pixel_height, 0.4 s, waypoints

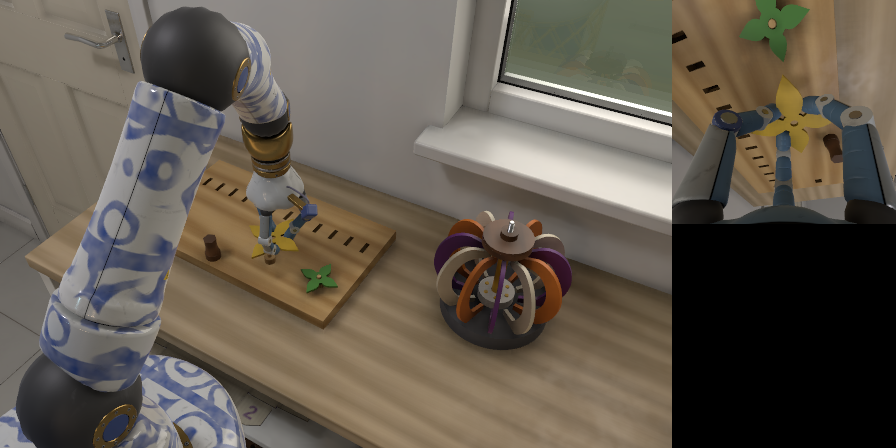R -110 731 764, 1 100 1, -98 1 -18, 30, tips 0 -12 145, 25 14 146, -25 14 145. Base. Camera 816, -1 68 73, 100 2 0

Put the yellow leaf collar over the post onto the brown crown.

R328221138499532501482t500507497i488493496m510495497 B500500500
